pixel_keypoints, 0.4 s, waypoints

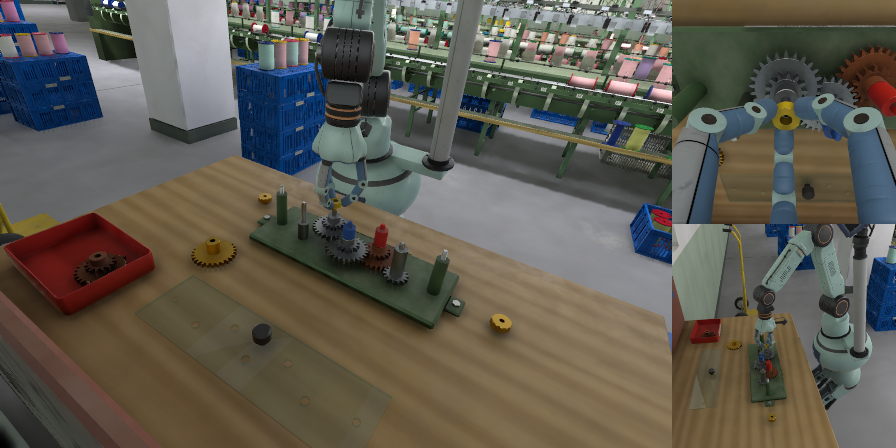R -1 -48 676, -8 83 55, 46 52 -72, 18, tips 0 -15 146, 15 9 146, -16 9 146. Base. Camera 446, 8 -83 -55

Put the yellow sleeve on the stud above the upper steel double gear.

R503388518495470508500479525t500512494i486491492m516491491 B500500500
